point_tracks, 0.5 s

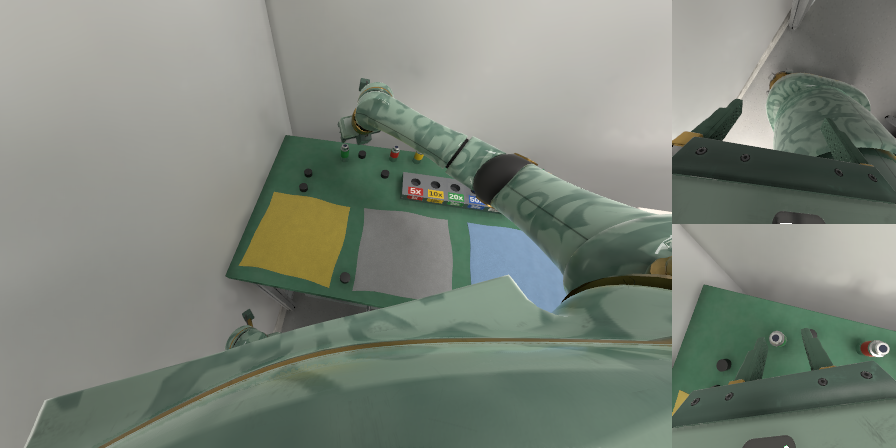R 51 -269 687, -16 -9 98, 96 -26 13, 48. L -204 380 695, -1 48 88, 97 -21 12, 110. Base. Camera 1351, 0 -48 -88
0: (362.4, 121.3, 0.569)
1: (340.9, 137.7, 0.682)
2: (361.9, 133.0, 0.691)
10: (257.8, 345.5, 0.590)
11: (290.1, 339.9, 0.703)
12: (247.9, 351.4, 0.687)
base: (0.000, 0.000, 0.000)

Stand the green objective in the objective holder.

0: (354.4, 125.2, 0.590)
1: (333.8, 141.0, 0.702)
2: (354.0, 135.9, 0.713)
10: (257.8, 345.6, 0.589)
11: (290.1, 340.0, 0.702)
12: (247.9, 351.5, 0.687)
